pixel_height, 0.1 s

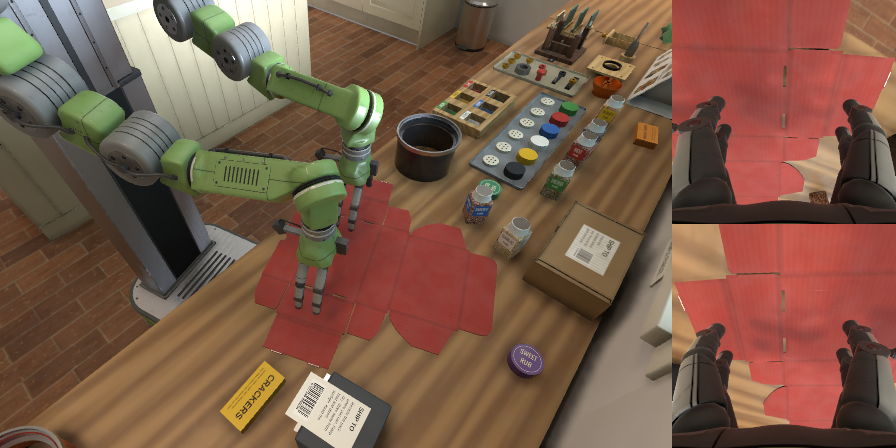R -32 660 411, -1 100 0, 32 0 95, 126, tips 18 -74 147, 18 74 147, -18 74 147, -18 -74 147. L 40 661 617, -1 100 0, 33 0 95, 126, tips 18 74 147, 18 -74 147, -18 -74 147, -18 74 147. Base. Camera 727, 0 77 64, 100 0 0

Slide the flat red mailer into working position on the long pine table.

R320276057500500500500t500500500i500500500m500500500r500500500 L352204057500500499500i500500500m500500500 B500500500
